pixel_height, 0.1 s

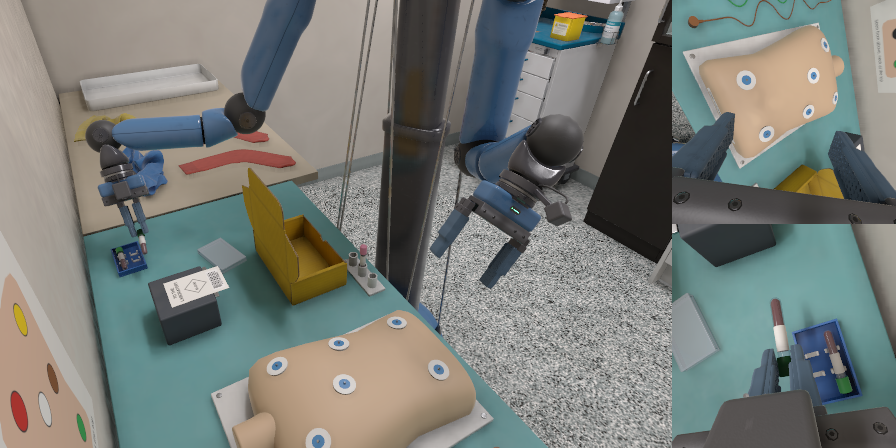R -459 619 835, 29 85 -43, -90 9 -42, 15. L 201 451 524, -54 77 -34, -83 -55 6, 94. Base. Camera 706, 0 58 81, 100 0 0

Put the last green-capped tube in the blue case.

R127228077500490510496 L463263255 B500500500
